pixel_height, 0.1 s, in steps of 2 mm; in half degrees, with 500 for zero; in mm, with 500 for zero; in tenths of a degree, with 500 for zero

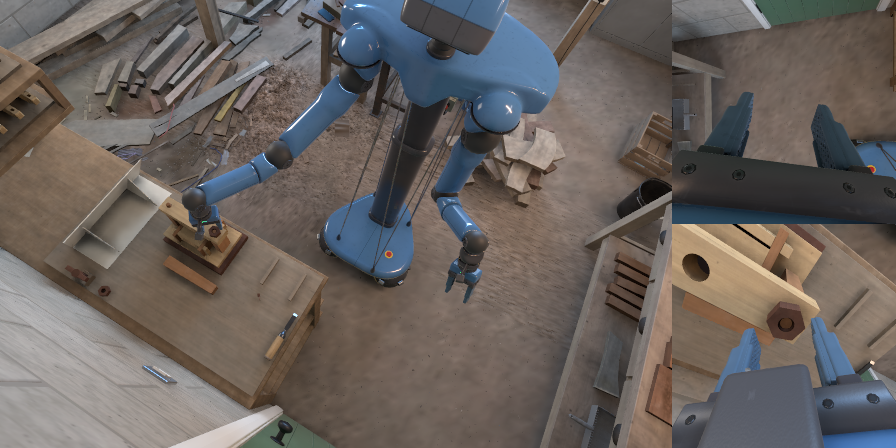R -392 1345 555, 0 100 1, 98 0 21, 54. L 495 1326 312, -4 84 -54, -72 35 60, 60. Base. Camera 2443, 5 92 39, 100 -5 0

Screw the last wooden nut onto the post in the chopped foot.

R207222553500484500512 L457292559 B500500500
